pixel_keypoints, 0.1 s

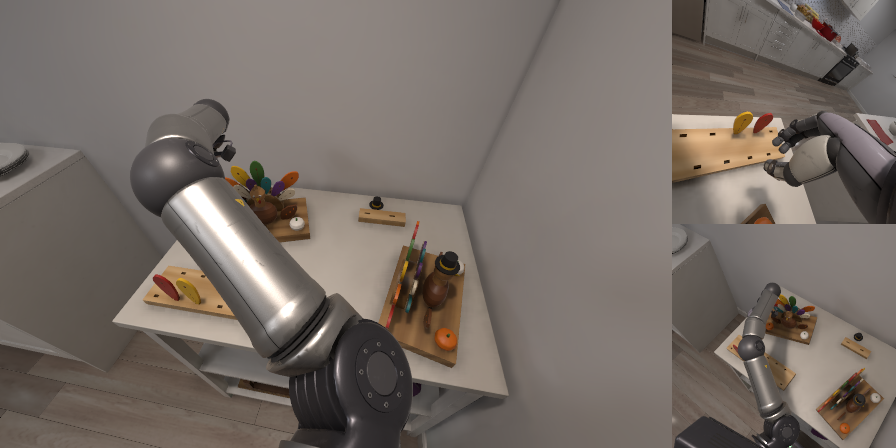R -301 -25 579, 14 81 56, -84 40 -37, 18, tips 13 24 104, 20 54 105, 6 55 105, -8 34 56. Base. Head -78 45. Camera 1454, 0 -71 -71

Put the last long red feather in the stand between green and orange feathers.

R323420461363487484342503471t500500500i500500500m500500500r500500500 B500500500
